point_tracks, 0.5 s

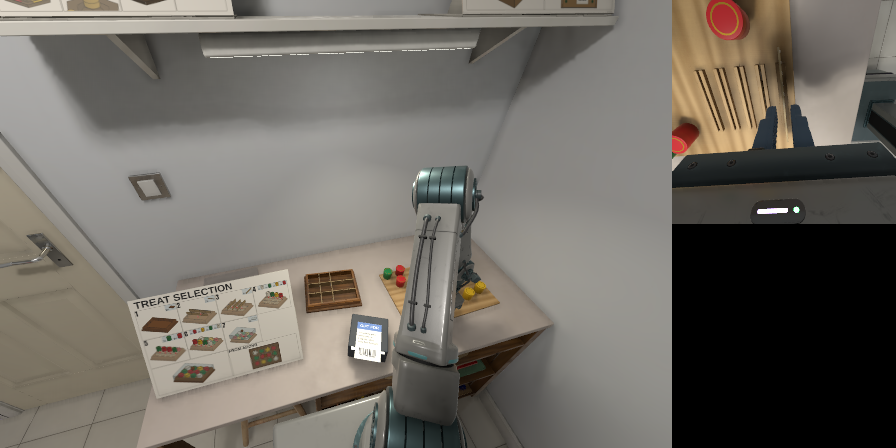R 347 288 877, 1 77 64, 29 61 -74, 15. Base. Head -14 40. Camera 855, 0 -77 -64
0: (446.3, 286.2, 0.800)
1: (434.0, 303.3, 0.890)
2: (440.1, 312.2, 0.864)
base: (0.000, 0.000, 0.000)
head: (-0.245, 0.698)

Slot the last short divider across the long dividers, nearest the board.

0: (444.6, 291.1, 0.816)
1: (432.5, 307.5, 0.906)
2: (438.4, 316.3, 0.880)
